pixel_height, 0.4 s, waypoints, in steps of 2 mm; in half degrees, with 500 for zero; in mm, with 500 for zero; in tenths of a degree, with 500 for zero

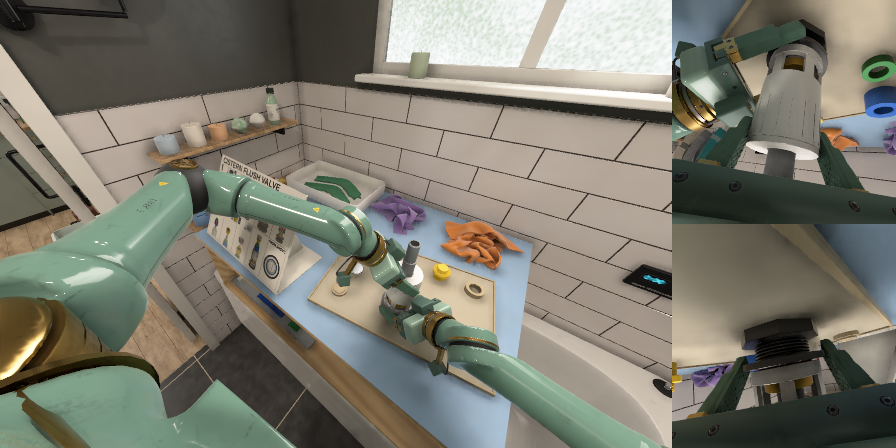R 161 522 322, -34 55 76, -91 0 -41, 83. L 160 417 326, 68 73 8, -14 2 99, 71. Base. Camera 1444, 0 63 78, 100 0 0

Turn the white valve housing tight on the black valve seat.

R398303460500500500490 L404276512501536500489 B500500500
